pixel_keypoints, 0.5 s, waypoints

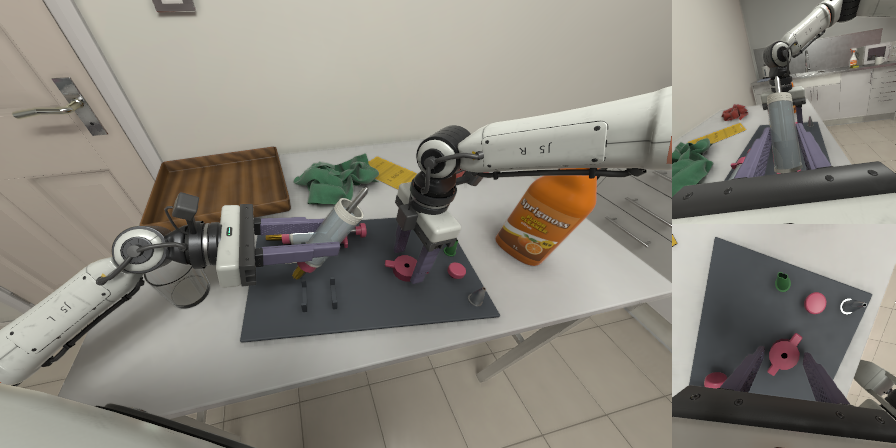R 155 81 539, 0 71 71, 26 68 -68, 71. L -14 21 425, 95 -5 30, 25 68 -69, 45. Base. Head 14 45. Camera 1361, 0 -70 -71

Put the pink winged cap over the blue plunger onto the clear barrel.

R582505522561537518579587520 L417525500494536508487501492 B500500500
